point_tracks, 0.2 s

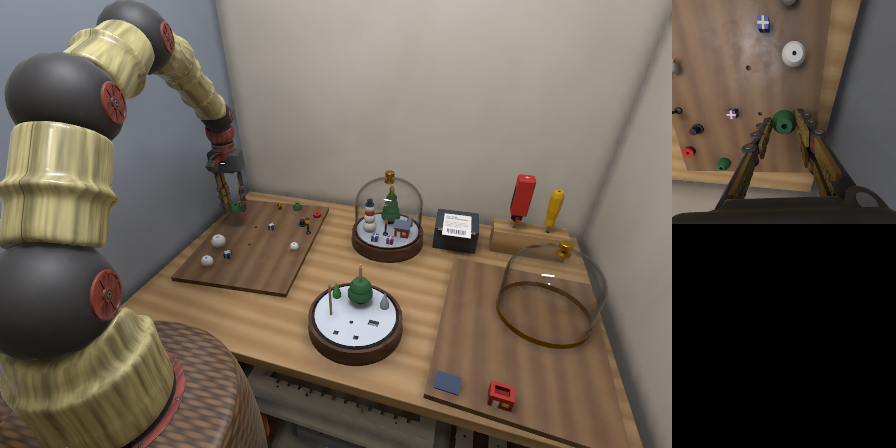R -314 -61 1172, 3 84 54, -99 -6 16, 37. Base. Camera 668, -3 -84 -54
0: (227.1, 168.2, 1.107)
1: (243.1, 203.9, 1.167)
2: (225.7, 203.0, 1.177)
base: (0.000, 0.000, 0.000)

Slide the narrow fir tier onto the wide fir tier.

0: (235.3, 166.7, 1.066)
1: (250.0, 203.9, 1.126)
2: (234.9, 203.1, 1.134)
